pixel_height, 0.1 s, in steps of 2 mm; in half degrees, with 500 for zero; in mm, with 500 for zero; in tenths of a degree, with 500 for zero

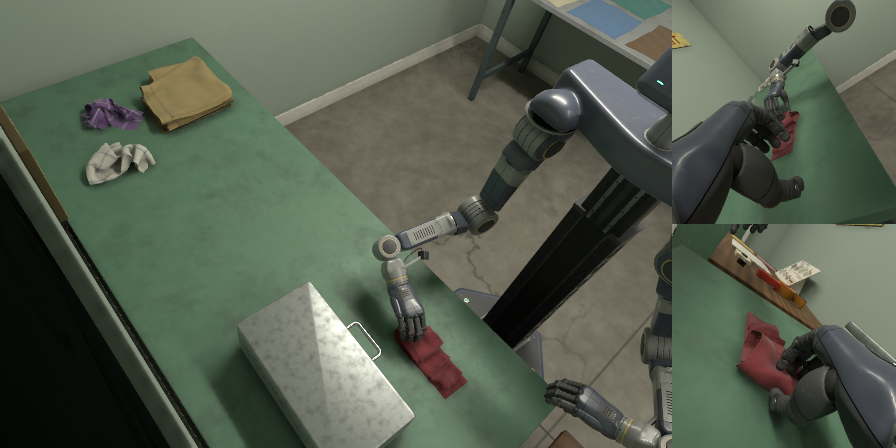R 330 1217 546, 17 88 -44, 32 -47 -82, 25, tips 16 31 122, 21 69 125, 4 73 124, -13 70 122, -28 72 110. L 647 1118 343, -34 88 33, 63 47 -62, 45, tips 15 -17 124, 21 -77 125, 4 -77 125, -13 -77 121, -28 -79 109. Base. Camera 2041, 8 80 59, 100 -10 0

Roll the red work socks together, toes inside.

R412330411500500500491t500506499i500495499m500496500r500497500l500497500 L560398461500500500499t500500500i500500500m500500500r500500500l500500500
